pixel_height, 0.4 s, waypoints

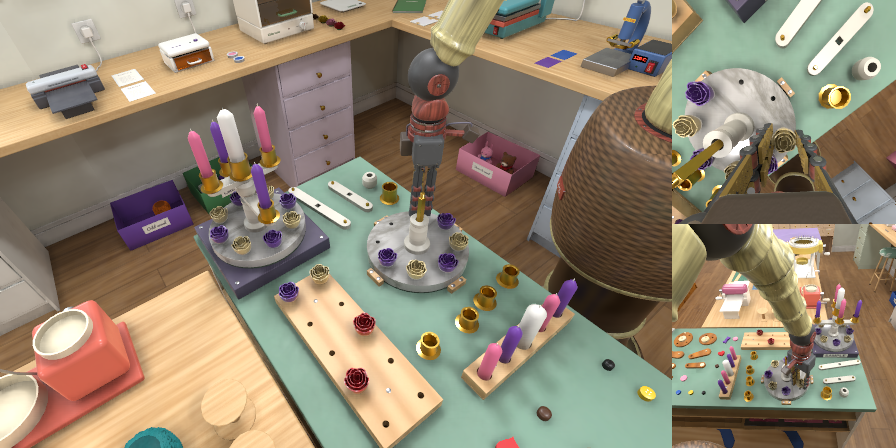R 140 562 633, 0 100 0, 4 0 100, 34. Camera 639, -5 70 71, 100 7 0

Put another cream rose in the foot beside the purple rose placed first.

R418203070500500500494
